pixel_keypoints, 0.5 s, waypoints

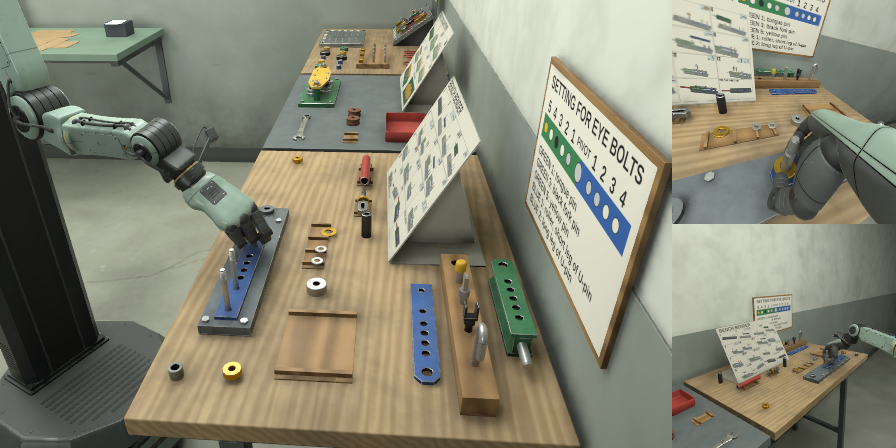R -165 26 1107, 29 64 71, 71 35 -61, 17, tips 22 30 129, 23 80 131, 8 53 81, -13 50 72. Base. Camera 626, -1 -86 -50

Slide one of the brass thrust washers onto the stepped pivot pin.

R394472510412525511426537508t500498500i500502500m500500500r500500500 B500500500
